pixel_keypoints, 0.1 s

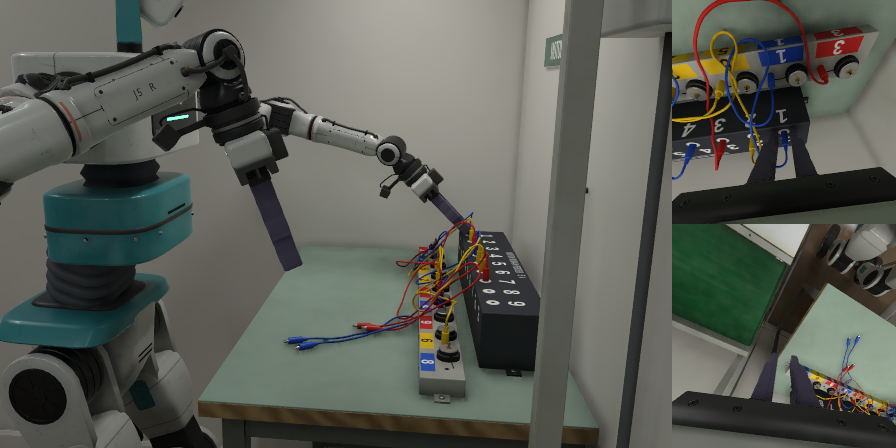R -61 41 808, 33 90 29, -22 -22 95, 22. L 314 7 1535, 70 71 8, 12 -22 97, 22. Base. Camera 1251, 1 -97 -22

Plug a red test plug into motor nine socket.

R418418500 L586439496618490497619496497 B500500500
